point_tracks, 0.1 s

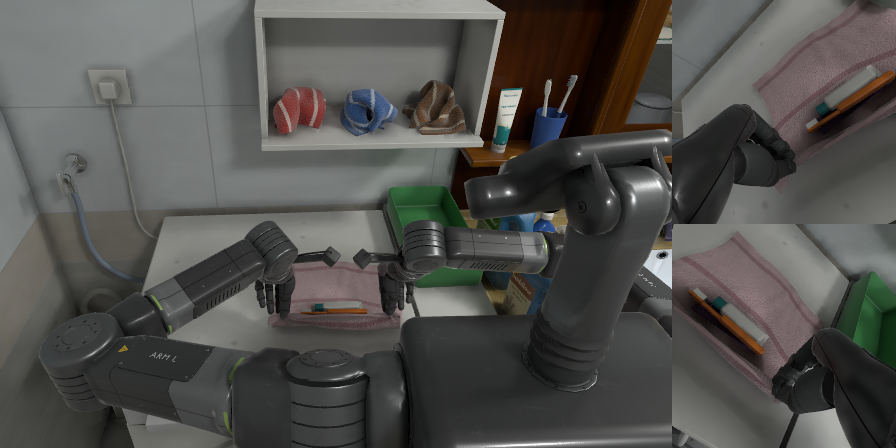R 105 168 1016, -3 90 44, -21 -43 88, 0, tips 15 39 124, 19 50 126, 5 50 126, -12 47 122, -28 49 109. L -103 170 1004, -2 90 44, 5 44 -90, 0, tips 14 -39 125, 19 -52 126, 4 -51 126, -12 -47 122, -28 -49 109. Base. Camera 786, 3 -82 -58
0: (391.9, 254.3, 0.963)
1: (388.8, 309.1, 1.007)
2: (385.8, 303.4, 1.025)
3: (0.015, 0.039, 0.124)
4: (0.019, 0.050, 0.126)
5: (0.005, 0.050, 0.126)
6: (-0.012, 0.047, 0.122)
7: (-0.028, 0.049, 0.109)
10: (282.1, 255.7, 0.951)
11: (283.3, 311.2, 0.995)
12: (283.6, 305.3, 1.012)
13: (0.014, -0.039, 0.125)
14: (0.019, -0.052, 0.126)
15: (0.004, -0.051, 0.126)
16: (-0.012, -0.047, 0.122)
17: (-0.028, -0.049, 0.109)
base: (0.000, 0.000, 0.000)

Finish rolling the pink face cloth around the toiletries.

0: (390.8, 245.4, 0.980)
1: (388.1, 301.0, 1.019)
2: (385.2, 295.9, 1.037)
3: (0.017, 0.062, 0.115)
4: (0.019, 0.036, 0.120)
5: (0.004, 0.044, 0.123)
10: (282.8, 246.7, 0.967)
11: (283.9, 303.2, 1.005)
12: (284.2, 297.8, 1.023)
13: (0.018, -0.064, 0.115)
14: (0.020, -0.037, 0.120)
15: (0.005, -0.044, 0.122)
17: (-0.028, -0.050, 0.109)
